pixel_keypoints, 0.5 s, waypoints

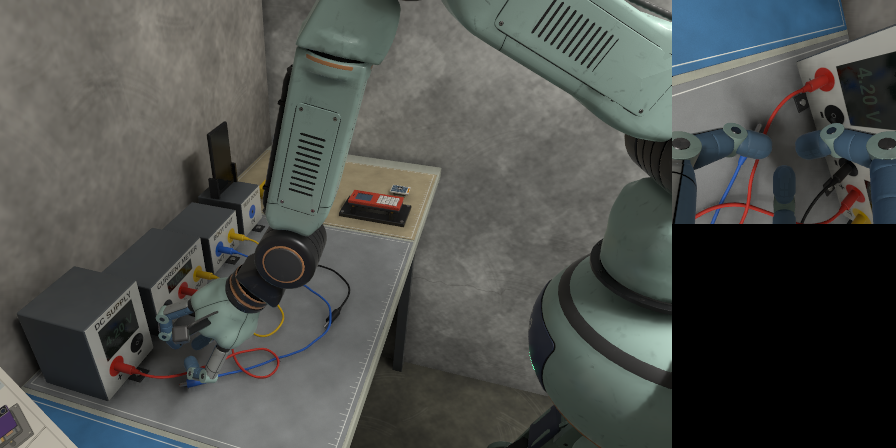R -212 181 738, -64 61 47, -31 -77 56, 22, tips 0 -19 133, 16 9 132, -16 10 133. Base. Camera 625, 0 -84 -54

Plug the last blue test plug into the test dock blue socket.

R421599554389706532374670529t500499500i499500500m499500500 B500500500
